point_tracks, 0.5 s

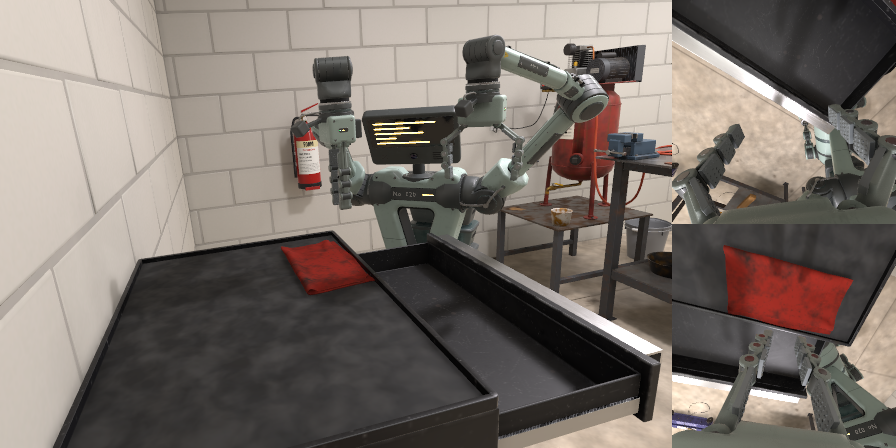R 11 -54 892, 7 96 28, -30 -25 92, 35. L 294 -92 893, 7 96 28, -87 -8 49, 116. Camera 1291, -7 -96 -28
0: (336.2, 136.4, 0.858)
1: (344.6, 198.9, 0.867)
2: (336.1, 193.7, 0.917)
10: (480.8, 117.4, 0.860)
11: (446.2, 176.9, 0.926)
12: (515.2, 178.8, 0.860)

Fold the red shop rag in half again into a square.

0: (321.8, 172.1, 0.862)
1: (331.0, 234.5, 0.867)
2: (321.9, 226.4, 0.925)
10: (480.9, 117.4, 0.859)
11: (446.3, 177.0, 0.926)
12: (515.3, 178.9, 0.860)
